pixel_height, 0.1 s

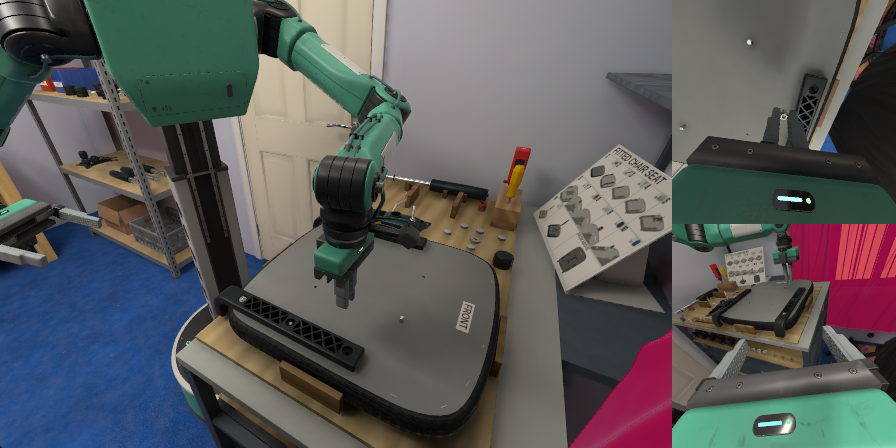R -487 295 454, 96 26 -7, -8 1 -100, 110. L 12 367 378, 0 100 1, -50 0 -86, 12. Base. Camera 523, -1 51 86, 100 1 0

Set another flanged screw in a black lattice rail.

R067238228 L346317152499500499488 B500500500
